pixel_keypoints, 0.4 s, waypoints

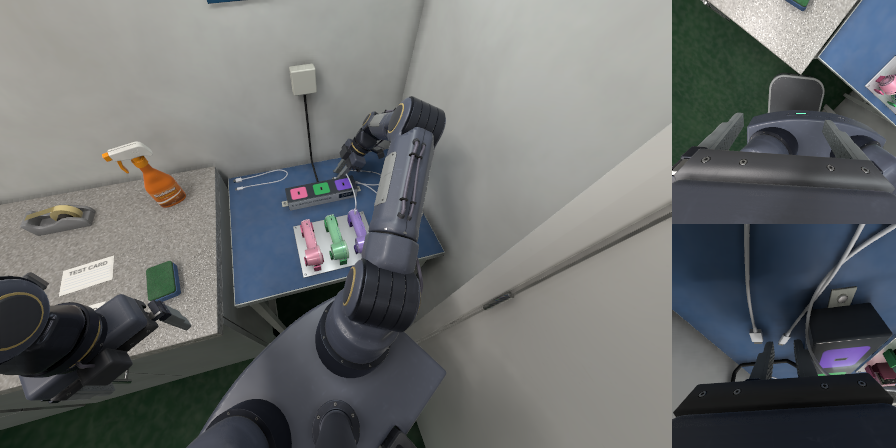R 11 -188 956, -52 54 66, 20 83 -52, 27. L -287 194 384, 0 54 84, 69 -61 39, 110. Base. Head -45 58. Camera 737, 0 -53 -85

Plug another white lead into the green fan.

R518395512499420514502437508 L242673500 B500500500 E501500
